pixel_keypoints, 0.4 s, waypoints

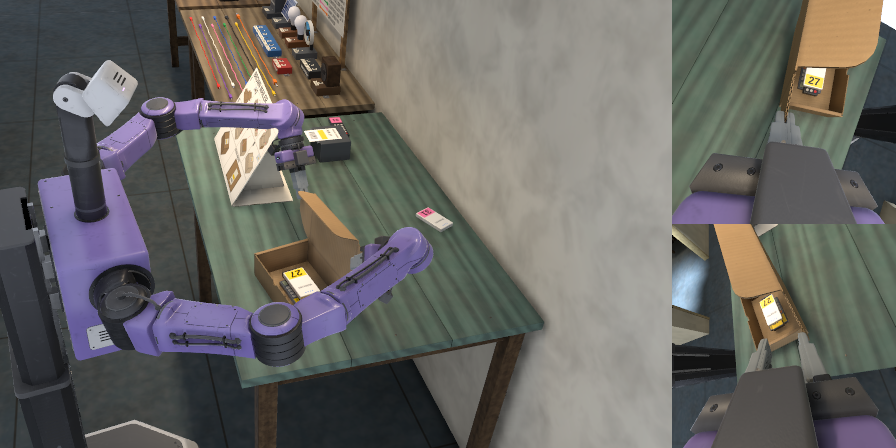R 65 92 1581, -40 19 90, 91 11 39, 40. L -90 -81 1860, 20 97 11, -85 23 -48, 2. Base. Camera 1229, 7 -81 -59

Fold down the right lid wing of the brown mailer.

R546535531516564529539557528 L457388501463455501468454499 B500500500
